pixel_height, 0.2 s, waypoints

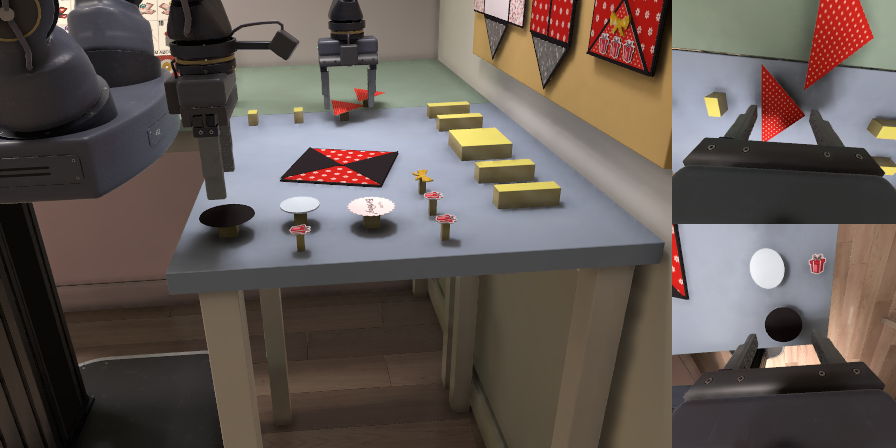R -144 235 642, 0 100 0, 5 0 -100, 78. L 15 278 1147, 0 100 0, 100 0 6, 76. Camera 313, -2 43 90, 100 4 0

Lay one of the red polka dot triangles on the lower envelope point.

R220173078 L348101035500500500484
